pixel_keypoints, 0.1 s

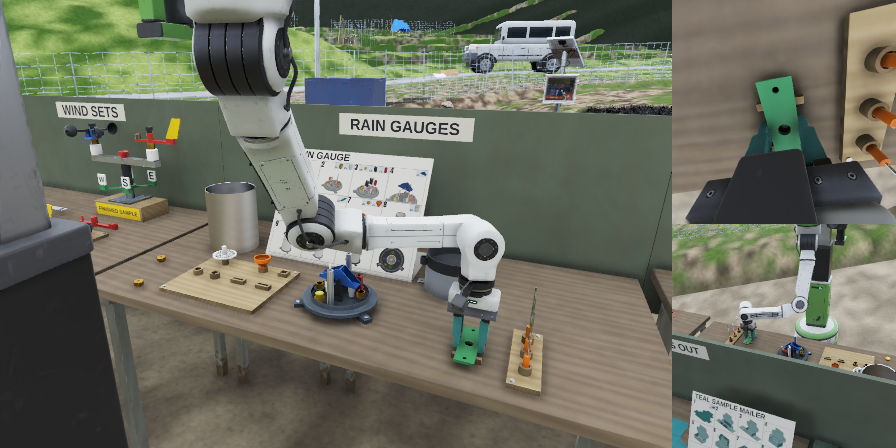R 279 247 930, 0 95 32, 91 14 -40, 39. Base. Camera 548, 0 -95 -33

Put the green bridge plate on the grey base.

R638593496619665495645674498 B500500500
